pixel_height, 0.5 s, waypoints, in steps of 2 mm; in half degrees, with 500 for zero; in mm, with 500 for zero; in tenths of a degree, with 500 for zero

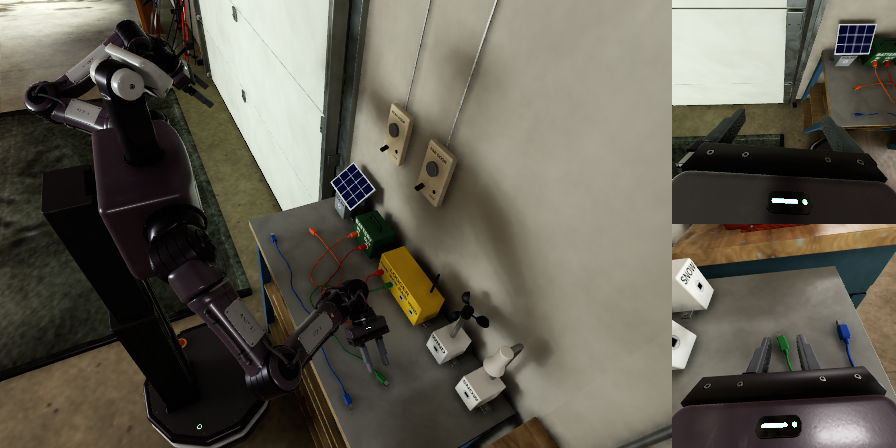R 188 1018 441, 36 59 -73, -90 0 -44, 36. L -393 676 1217, 58 77 25, 34 4 -94, 110. Base. Camera 1909, 5 73 69, 100 -7 0

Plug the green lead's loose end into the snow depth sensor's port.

R379373430499469501500 L206093616 B500500500
